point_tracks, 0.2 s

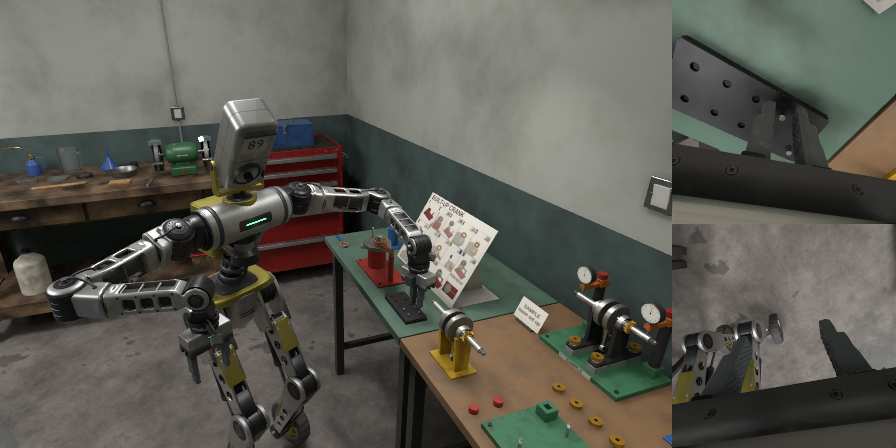R -294 343 1056, 2 92 39, -69 30 -66, 70. L 266 258 1472, 2 92 39, 59 30 -75, 19. Base. Camera 850, -2 -92 -39
0: (203.8, 325.6, 1.010)
1: (226.8, 358.4, 1.086)
2: (193.7, 377.8, 1.027)
10: (417.4, 269.1, 1.426)
11: (419.9, 303.7, 1.458)
12: (411.4, 298.6, 1.487)
base: (0.000, 0.000, 0.000)

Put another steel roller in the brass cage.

10: (417.2, 271.0, 1.429)
11: (419.8, 305.5, 1.461)
12: (411.3, 300.4, 1.490)
